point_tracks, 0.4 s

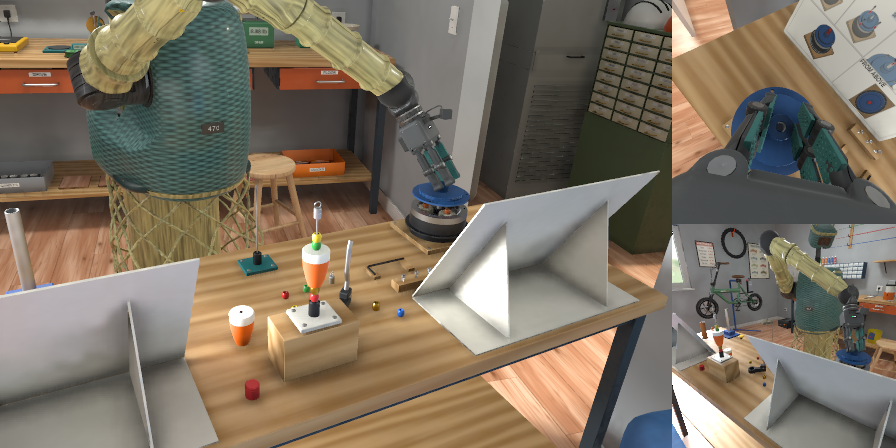R 249 -107 1306, 50 86 11, -44 37 -82, 31. Camera 613, 5 -90 -44
0: (418.0, 130.5, 1.293)
1: (446.6, 173.0, 1.327)
2: (440.2, 179.7, 1.285)

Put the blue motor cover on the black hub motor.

0: (417.6, 135.3, 1.297)
1: (444.2, 179.5, 1.319)
2: (441.6, 182.2, 1.302)
